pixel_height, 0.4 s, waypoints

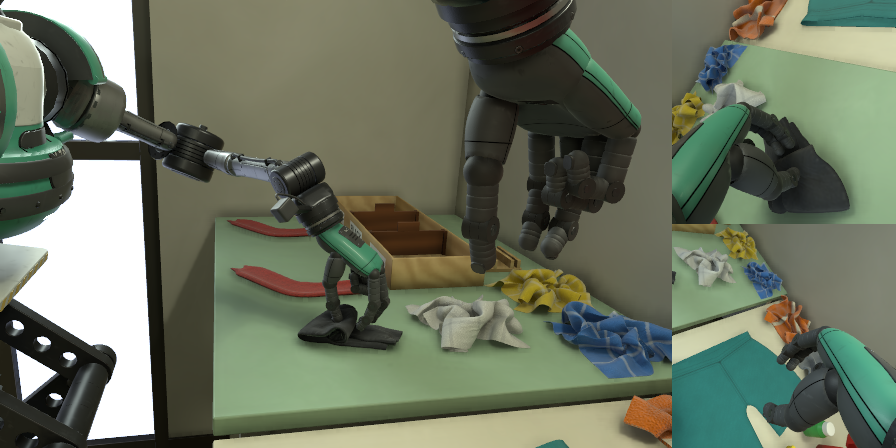R 122 98 339, -1 100 1, 78 0 63, 49, tips 15 15 125, 23 79 126, 6 79 126, -10 40 66, -22 39 59. L 35 339 734, -6 100 1, -96 -6 26, 23, tips 15 -28 124, 24 -66 125, 6 -66 125, -10 -40 66, -21 -39 59. Base. Camera 377, 1 26 97, 100 -4 0

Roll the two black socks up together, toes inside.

R514241278t500500500m500500500r500500500l500499499 L346317034491500471502t500501500i500500500m500499500r500500500l500500500 B500500500
